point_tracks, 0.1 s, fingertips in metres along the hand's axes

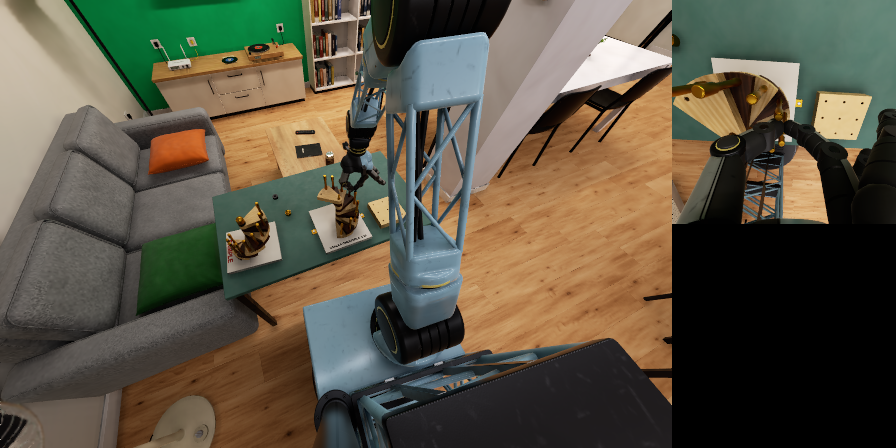R 74 -154 922, -1 56 83, 92 -31 22, 0, tips 0 -12 176, 30 121 160, 0 8 178, -30 119 162. Base. Camera 1638, 0 -56 -83
0: (355.2, 162.7, 0.822)
1: (350.7, 186.2, 0.920)
2: (355.1, 184.9, 0.924)
3 thumb: (0.000, -0.012, 0.176)
4 index: (0.030, 0.121, 0.160)
5 middle: (0.000, 0.008, 0.178)
6 ring: (-0.030, 0.119, 0.162)
base: (0.000, 0.000, 0.000)

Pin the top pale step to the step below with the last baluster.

0: (354.9, 166.5, 0.836)
1: (350.7, 189.2, 0.934)
2: (355.0, 187.9, 0.938)
3 thumb: (0.000, -0.008, 0.175)
4 index: (0.030, 0.114, 0.166)
5 middle: (0.000, 0.002, 0.176)
6 ring: (-0.030, 0.118, 0.162)
